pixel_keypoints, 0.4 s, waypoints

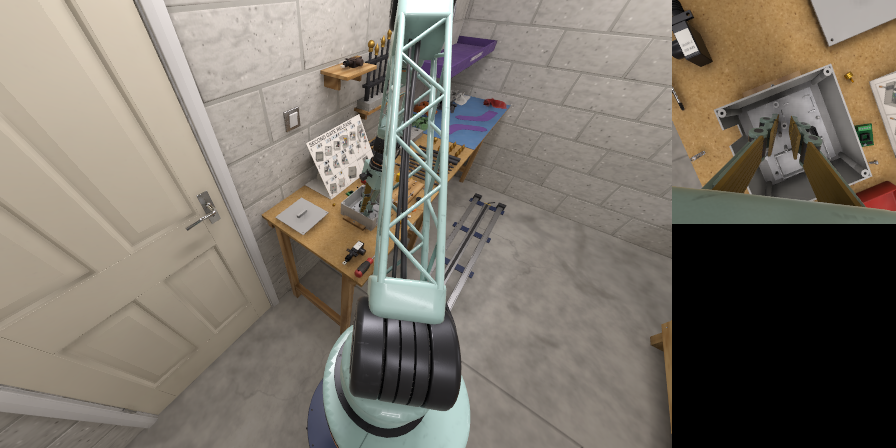R 139 -65 1151, -17 71 68, -36 -69 63, 23. Base. Head -51 47. Camera 1652, 0 -68 -73

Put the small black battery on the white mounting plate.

R537427452532464455527456455 B500500500
